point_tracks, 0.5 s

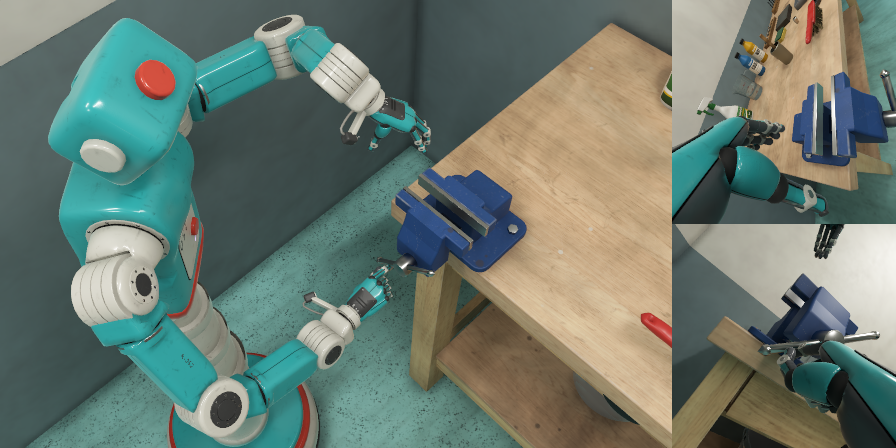R 76 94 1187, 46 -25 85, 55 -68 -49, 0, tips 22 52 62, 11 64 82, 3 27 42, -6 25 39, -15 25 36. L 92 -114 1035, 6 54 84, -100 -1 7, 63, tips 10 8 81, 14 -69 82, 3 -70 83, -8 -70 80, -19 -69 68. Camera 1909, -6 -54 -84
0: (348.7, 303.1, 1.085)
1: (376.3, 282.2, 1.192)
2: (383.1, 274.7, 1.182)
3: (0.022, 0.052, 0.062)
4: (0.011, 0.064, 0.082)
5: (0.003, 0.027, 0.042)
6: (-0.006, 0.025, 0.039)
7: (-0.015, 0.025, 0.036)
10: (398.3, 89.2, 0.934)
11: (368.7, 146.1, 1.038)
12: (425.1, 146.1, 1.032)
13: (0.010, 0.008, 0.081)
14: (0.014, -0.069, 0.082)
15: (0.003, -0.070, 0.083)
16: (-0.008, -0.070, 0.080)
17: (-0.019, -0.069, 0.068)

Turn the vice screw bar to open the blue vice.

0: (347.1, 293.4, 1.029)
1: (384.6, 262.1, 1.124)
2: (390.5, 254.6, 1.111)
4: (0.023, 0.064, 0.083)
5: (0.004, 0.027, 0.043)
6: (-0.006, 0.024, 0.039)
10: (396.4, 88.7, 0.934)
11: (367.0, 145.6, 1.038)
12: (423.4, 145.5, 1.032)
